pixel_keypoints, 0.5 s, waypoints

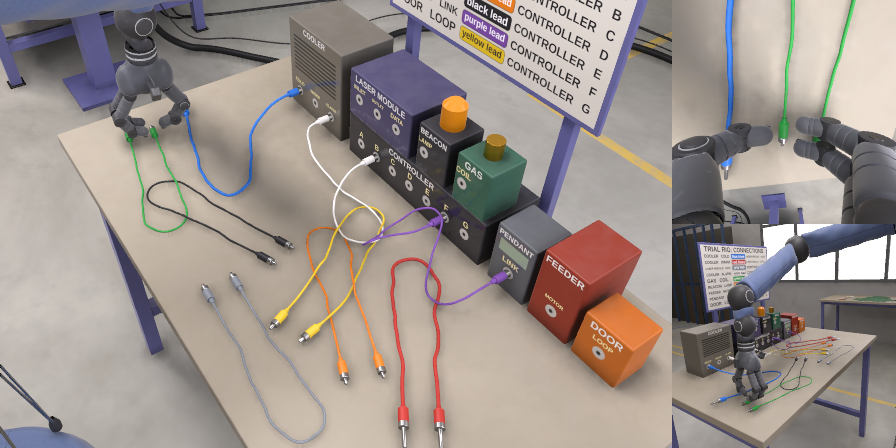R -393 -207 1415, -8 67 74, -91 26 -33, 25, tips 0 -25 159, 15 23 160, -15 23 160. Base. Camera 874, 0 -71 -70

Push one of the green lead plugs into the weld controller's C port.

R312299510331363510307370509t500500500i500501500m500500500 B500500500
